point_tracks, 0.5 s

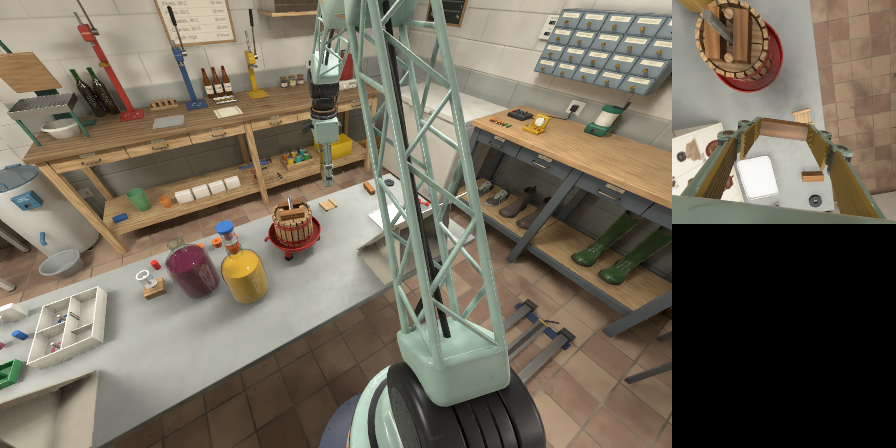R -41 -206 1029, 0 71 71, -21 -69 69, 87. Camera 1588, 0 -72 -70
0: (323.9, 145.9, 0.944)
1: (327.4, 180.3, 0.992)
2: (322.6, 166.0, 1.066)

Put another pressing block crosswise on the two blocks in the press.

0: (303.3, 146.7, 0.845)
1: (308.2, 183.8, 0.896)
2: (304.1, 170.3, 0.960)
